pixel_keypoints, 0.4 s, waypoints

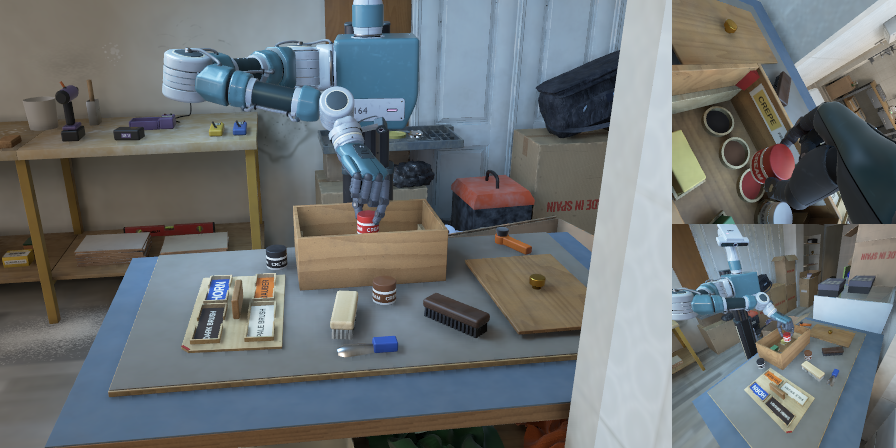R 63 -17 1218, -6 98 19, 58 19 -79, 23, tips 15 20 124, 15 70 125, 6 45 63, -10 42 56, -22 42 51. Base. Camera 557, -2 -93 -36

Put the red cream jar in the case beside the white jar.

R521436502512526496521531505t502518496i502482496m500499500r500500500l500500500 B500500500
